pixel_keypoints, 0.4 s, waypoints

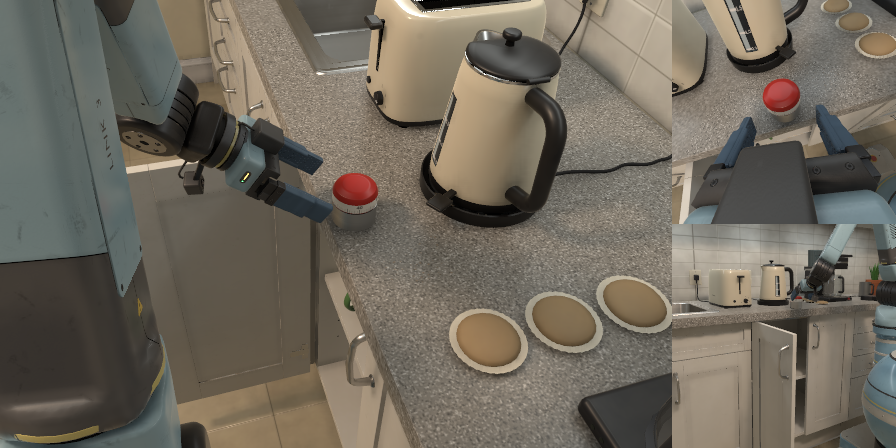R -28 -50 794, 79 35 50, 14 69 -71, 87. Camera 1489, 3 -72 -69

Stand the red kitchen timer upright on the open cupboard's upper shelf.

R448415540514429536528507540
